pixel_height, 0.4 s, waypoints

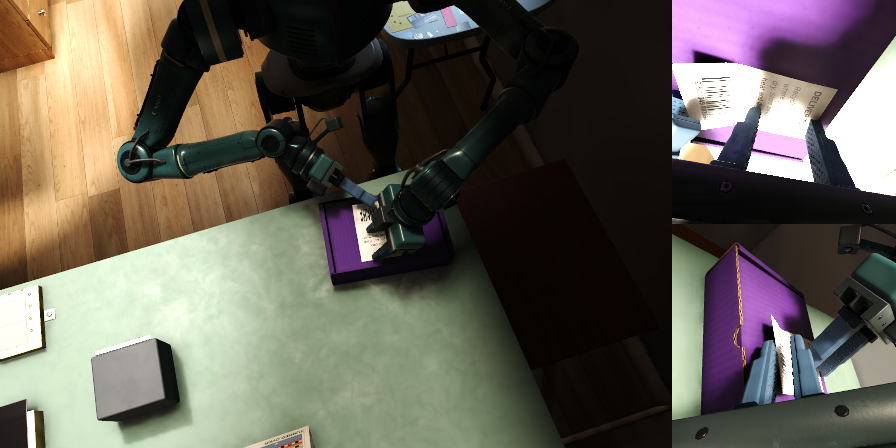R 13 861 414, 82 33 -48, 8 -88 -47, 14. L 26 870 332, -42 91 -7, 17 0 -99, 44. Base. Camera 1259, -5 92 39, 100 6 0

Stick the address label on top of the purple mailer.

R365188405518500503500 L376241385500500500500 B500500500
